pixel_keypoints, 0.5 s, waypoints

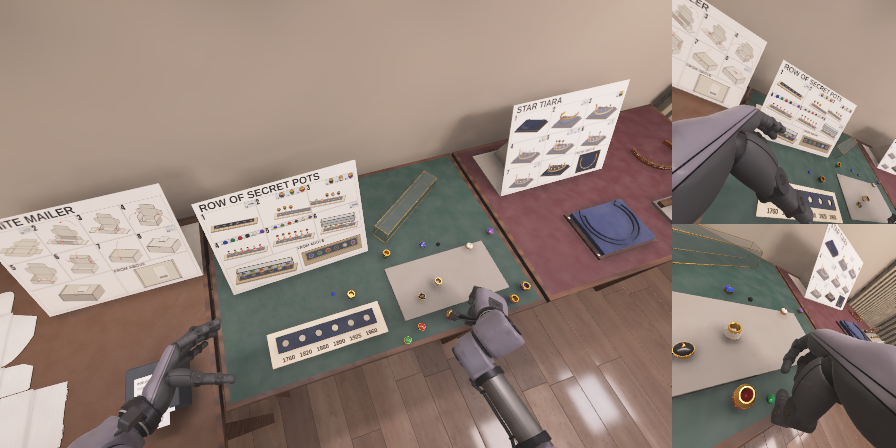R 366 235 837, -1 50 87, 50 -75 44, 11, tips 15 28 108, 23 65 109, 5 43 74, -11 40 66, -27 38 59. L -224 247 597, 83 -9 55, 47 63 -62, 96, tips 15 12 123, 26 -105 124, 5 -106 125, -16 -106 122, -40 -102 103. Base. Head -17 60. Camera 877, 0 -50 -87

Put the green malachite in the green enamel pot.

R651616506630639509634630502t500500500i500500500m500500500r500500500l500500499 L314719498392729499378650499t500500500 B500500500
